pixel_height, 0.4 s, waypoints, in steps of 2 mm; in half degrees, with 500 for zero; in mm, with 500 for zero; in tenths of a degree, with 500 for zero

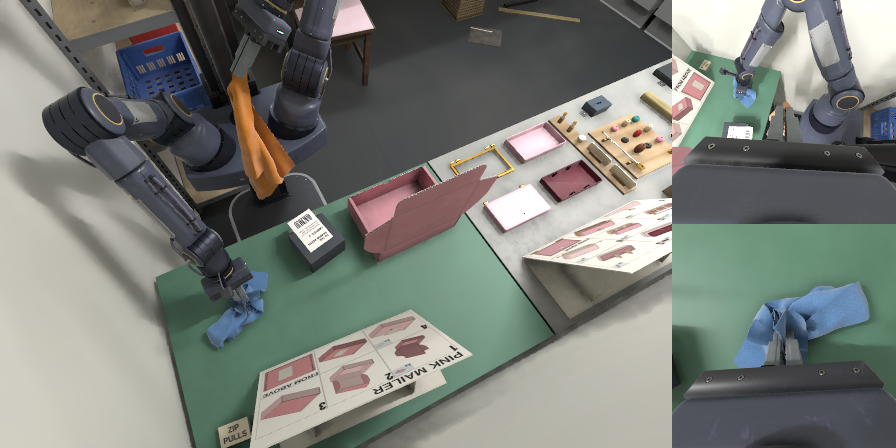R -278 901 234, 18 94 -28, -82 -2 -57, 5. L -203 454 570, -58 70 -41, -57 0 82, 2. Base. Camera 1754, -3 89 45, 100 3 0

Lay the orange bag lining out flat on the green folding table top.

R246300428497447513502 L238068650500500500502 B500500500
